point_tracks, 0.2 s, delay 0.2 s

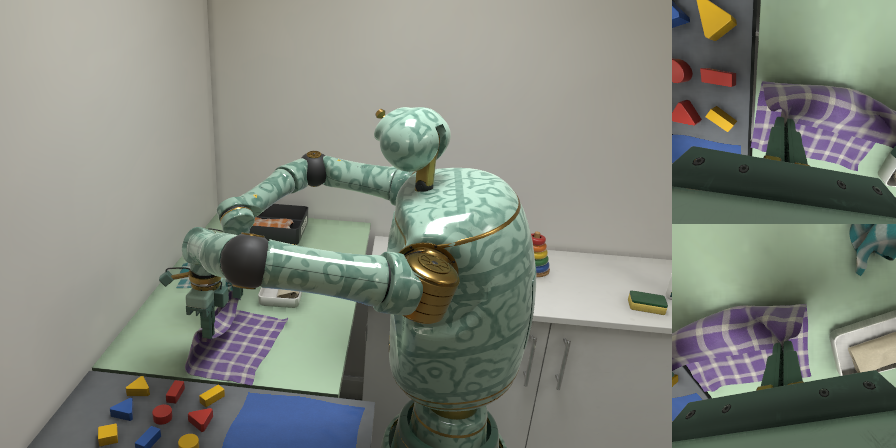R -245 170 1503, -4 91 41, 20 -39 90, 2. L -285 239 1341, -4 91 40, 20 -39 90, 2. Base. Camera 857, 3 -91 -40
0: (235.6, 248.1, 1.453)
1: (235.4, 293.3, 1.493)
2: (238.5, 288.9, 1.513)
10: (204.9, 283.4, 1.293)
11: (209.4, 327.6, 1.351)
12: (205.4, 333.1, 1.331)
base: (0.000, 0.000, 0.000)

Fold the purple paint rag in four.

0: (257.2, 259.9, 1.451)
1: (256.9, 304.7, 1.490)
2: (259.6, 300.6, 1.508)
10: (227.3, 296.7, 1.290)
11: (231.1, 340.9, 1.347)
12: (227.7, 345.9, 1.329)
